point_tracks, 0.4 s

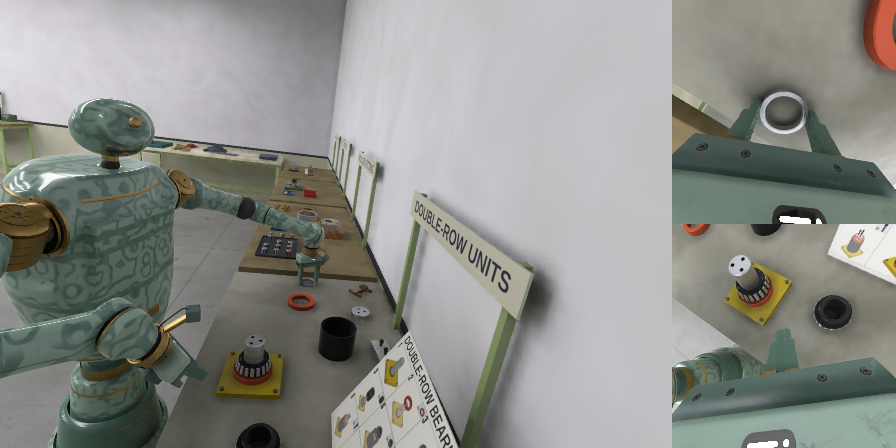R -268 294 675, 34 64 69, 73 28 -62, 0. L -115 234 1417, -12 95 29, -83 6 -55, 62. Base. Camera 667, 13 -95 -29
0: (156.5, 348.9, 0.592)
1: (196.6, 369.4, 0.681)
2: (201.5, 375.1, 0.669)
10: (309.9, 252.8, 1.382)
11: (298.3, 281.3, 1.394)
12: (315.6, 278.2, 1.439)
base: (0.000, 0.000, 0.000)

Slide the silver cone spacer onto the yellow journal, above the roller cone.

0: (156.6, 348.8, 0.592)
1: (196.6, 369.4, 0.681)
2: (201.7, 375.1, 0.669)
10: (308.0, 248.2, 1.331)
11: (297.1, 277.6, 1.345)
12: (312.9, 274.9, 1.385)
